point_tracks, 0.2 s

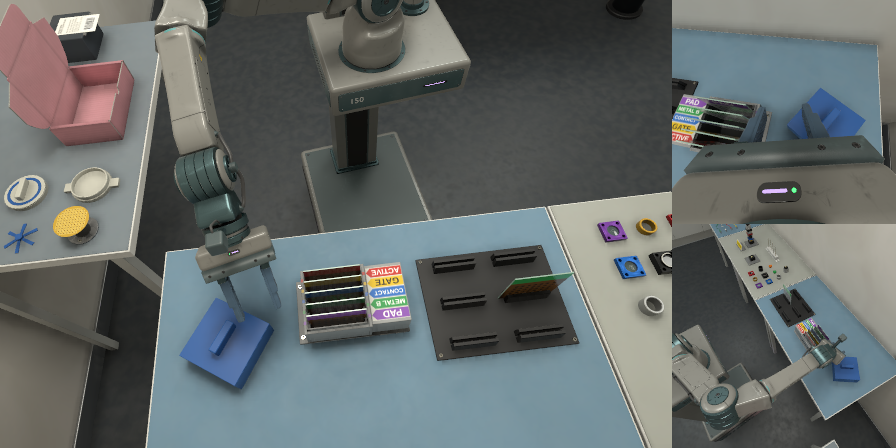R -127 134 661, 28 91 29, -94 33 -12, 51. Camera 777, -5 -48 -88
0: (230.2, 238.6, 0.626)
1: (277.6, 297.9, 0.665)
2: (235.7, 313.2, 0.657)

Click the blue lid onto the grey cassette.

0: (227.6, 241.9, 0.623)
1: (260.4, 311.0, 0.655)
2: (216.9, 314.1, 0.656)
